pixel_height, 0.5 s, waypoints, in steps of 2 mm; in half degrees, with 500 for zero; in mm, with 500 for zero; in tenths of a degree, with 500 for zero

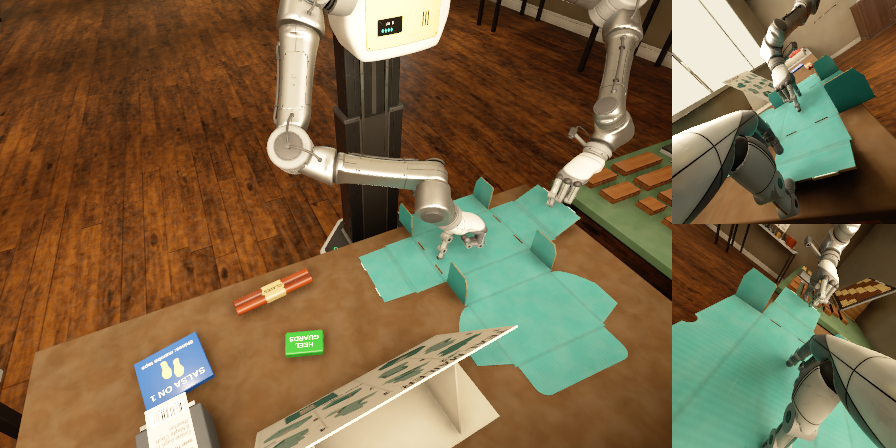R 270 781 688, 1 100 0, 96 -1 28, 75, tips 8 -13 132, 17 111 135, 7 47 81, -11 43 72. L 542 744 795, -19 97 -17, 74 26 62, 24, tips 15 -22 122, 17 -78 123, 6 -47 80, -11 -44 72. Base. Camera 1595, -5 70 71, 100 8 0

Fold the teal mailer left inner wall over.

R458249400501500500485t501507501i500487503m500500500r500500499 L548198437484500520490t502490499i500500501m500500500r500500500 B500500500
